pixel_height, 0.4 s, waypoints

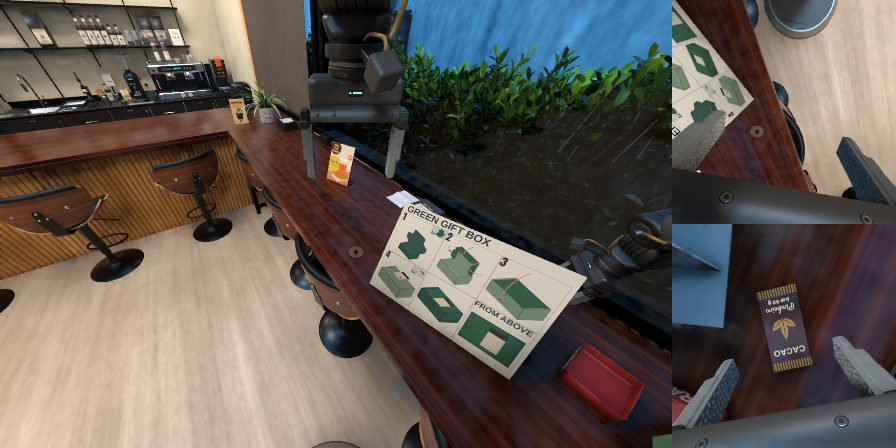R 640 561 378, -31 94 14, 40 0 92, 93. L 23 157 321, 0 100 0, -100 0 0, 110. Base. Head 0 40. Camera 654, 0 64 77, 100 0 0

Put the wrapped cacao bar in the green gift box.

R531297023500500500500 L350167496 B500500500
